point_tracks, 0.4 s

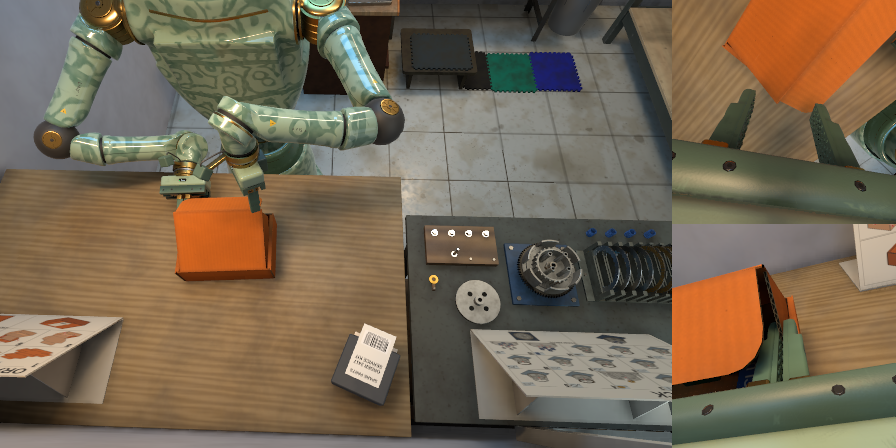R -375 0 983, 3 96 -27, -100 3 1, 2. L -190 -60 880, -5 58 81, -46 -74 50, 54. Base. Camera 984, -1 -41 -91
0: (185.7, 177.6, 1.016)
1: (186.6, 223.1, 0.983)
2: (177.6, 223.3, 0.983)
10: (241.1, 156.5, 0.783)
11: (242.8, 183.9, 0.899)
12: (254.7, 207.7, 0.862)
base: (0.000, 0.000, 0.000)

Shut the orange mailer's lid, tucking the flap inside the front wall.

0: (185.7, 177.9, 1.016)
1: (186.1, 223.5, 0.984)
2: (178.0, 223.7, 0.984)
10: (203.6, 173.5, 0.782)
11: (216.3, 186.3, 0.907)
12: (213.4, 218.4, 0.874)
